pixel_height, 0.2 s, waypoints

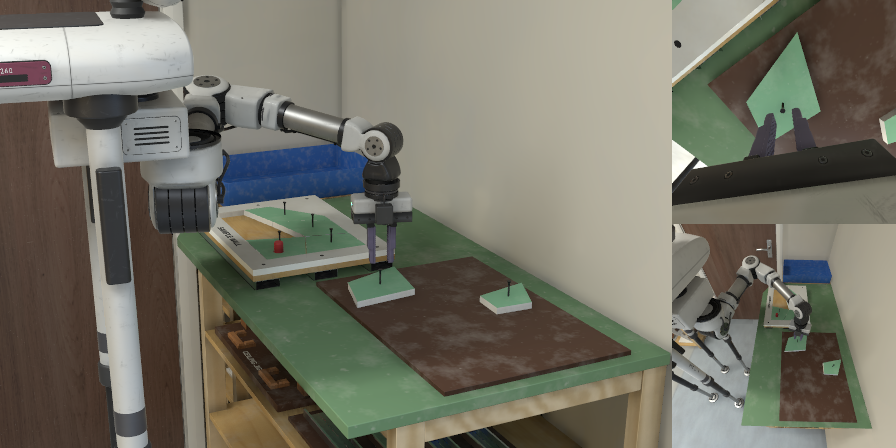R 83 648 1793, 1 100 0, 99 -1 10, 24. Base. Camera 729, 0 31 95, 100 1 0

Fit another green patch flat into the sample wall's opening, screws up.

R379260068 B500500500
